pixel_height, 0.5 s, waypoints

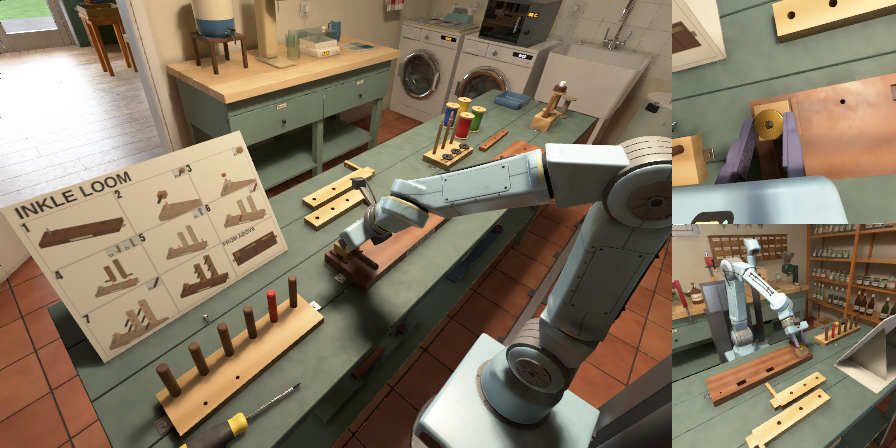R 67 519 579, -44 79 43, 70 0 72, 30. Camera 601, 3 65 76, 100 -5 0

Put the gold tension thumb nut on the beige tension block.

R353233080500500500512
